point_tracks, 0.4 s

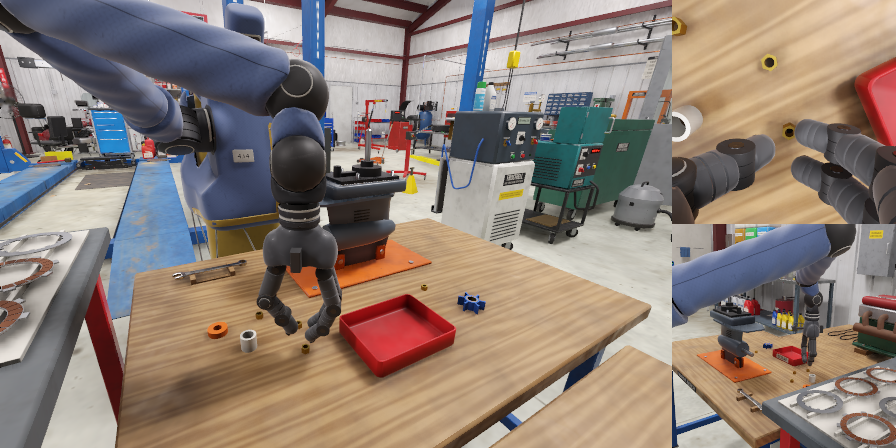R -56 165 512, -2 94 34, 100 3 -3, 13, tips 0 -18 175, 15 17 177, -15 17 177. Camera 384, 2 -94 -33
0: (299.5, 257.3, 0.472)
1: (291.2, 322.4, 0.513)
2: (310.9, 323.1, 0.512)
3: (0.000, -0.018, 0.175)
4: (0.015, 0.017, 0.177)
5: (-0.015, 0.017, 0.177)

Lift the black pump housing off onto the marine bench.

0: (300.2, 246.6, 0.466)
1: (281.3, 313.2, 0.506)
2: (320.9, 314.4, 0.506)
3: (0.000, -0.037, 0.177)
4: (0.015, 0.036, 0.178)
5: (-0.015, 0.036, 0.178)
